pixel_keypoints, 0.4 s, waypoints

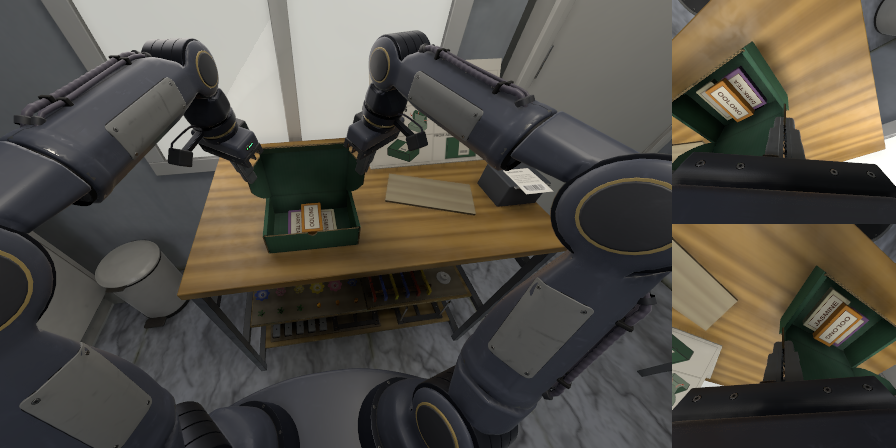R 59 -126 550, -15 49 86, -73 53 -43, 2. L -186 -103 528, 9 47 88, -88 -37 29, 2. Base. Camera 486, 0 -67 -74

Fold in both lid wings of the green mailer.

R534364470523421483518424493 L395379476415435487422436496
